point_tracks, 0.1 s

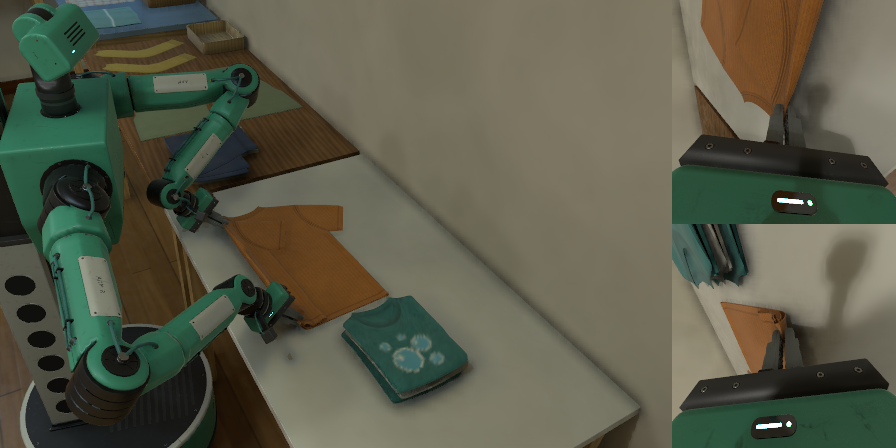R -94 221 1368, 57 35 75, -63 77 12, 5. L -319 -4 1642, 56 35 75, -63 77 11, 4. Base. Camera 1045, 4 -79 -61
0: (261.0, 304.7, 1.278)
1: (298.1, 313.2, 1.366)
2: (291.6, 321.1, 1.369)
10: (189.7, 205.8, 1.551)
11: (218.9, 224.8, 1.643)
12: (224.1, 218.4, 1.640)
base: (0.000, 0.000, 0.000)

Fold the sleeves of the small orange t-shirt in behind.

0: (261.0, 304.6, 1.279)
1: (298.4, 312.9, 1.367)
2: (291.5, 321.2, 1.370)
10: (189.5, 205.9, 1.551)
11: (219.3, 224.4, 1.643)
12: (223.7, 218.8, 1.640)
